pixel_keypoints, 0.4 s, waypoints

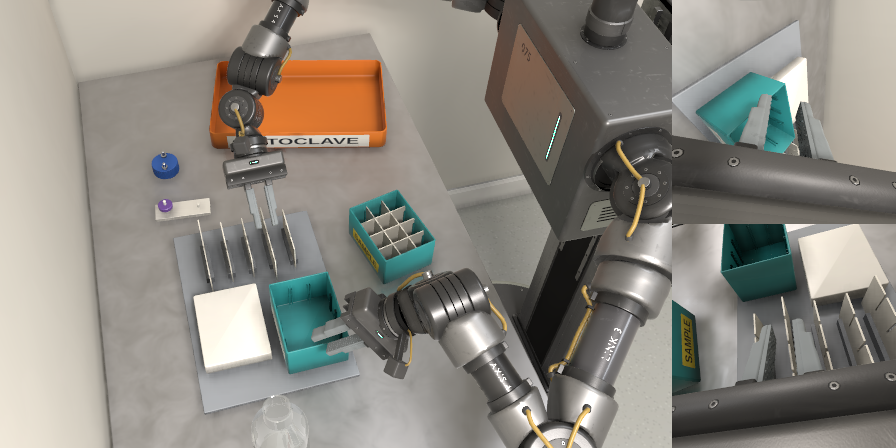R -129 -6 1381, 22 97 -5, -96 21 -17, 19. L -14 185 1186, -78 35 52, -60 -65 -47, 28. Camera 1174, 0 -62 -78

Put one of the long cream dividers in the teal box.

R416404504440494504419501504 L551639505480658505498683506
